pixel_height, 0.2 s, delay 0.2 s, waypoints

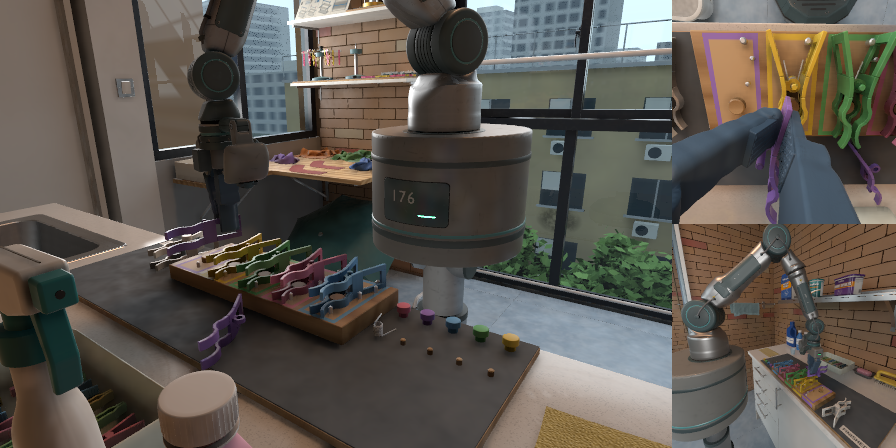R -198 224 773, 1 100 -2, 58 -2 -81, 4. Base. Camera 347, -1 28 96, 100 3 0

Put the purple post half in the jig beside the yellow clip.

R240225098502499501496 B500500500
